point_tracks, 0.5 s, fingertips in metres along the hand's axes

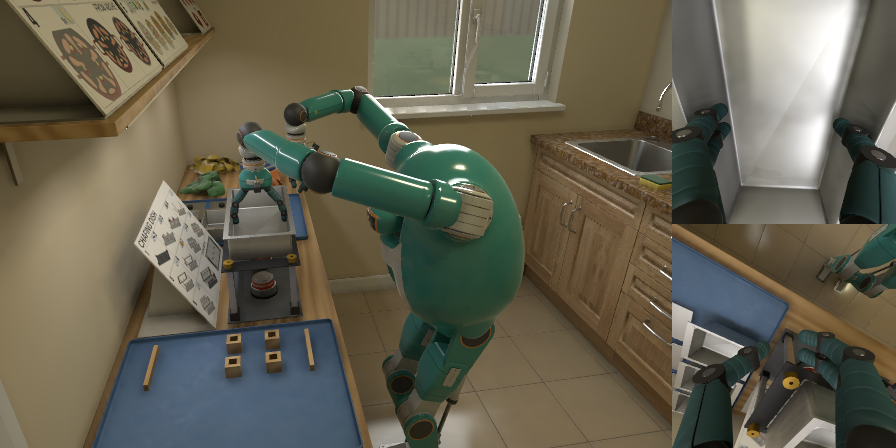R -123 -126 1587, 1 90 43, 65 32 -69, 31, tips 0 -24 145, 12 24 146, -12 23 146. L -217 -20 1358, 2 90 43, -99 9 -14, 117, tips 0 65 146, 12 -69 147, -12 -69 147. Base. Camera 775, -1 -90 -43
0: (296.0, 149.5, 1.536)
1: (293.1, 182.7, 1.605)
2: (302.2, 186.8, 1.570)
3 thumb: (0.000, -0.024, 0.145)
4 index: (0.012, 0.024, 0.146)
5 middle: (-0.012, 0.023, 0.146)
10: (254.3, 176.0, 1.306)
11: (233.5, 218.1, 1.348)
12: (282.5, 214.0, 1.367)
13 thumb: (0.000, 0.065, 0.146)
14 index: (0.012, -0.069, 0.147)
15 middle: (-0.012, -0.069, 0.147)
base: (0.000, 0.000, 0.000)

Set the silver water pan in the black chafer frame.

0: (296.3, 149.4, 1.536)
1: (293.3, 182.6, 1.605)
2: (302.4, 186.7, 1.569)
3 thumb: (0.000, -0.025, 0.145)
10: (254.0, 170.9, 1.299)
11: (231.5, 213.6, 1.341)
12: (284.0, 209.2, 1.362)
13 thumb: (0.000, 0.091, 0.133)
14 index: (0.012, -0.092, 0.136)
15 middle: (-0.012, -0.092, 0.136)
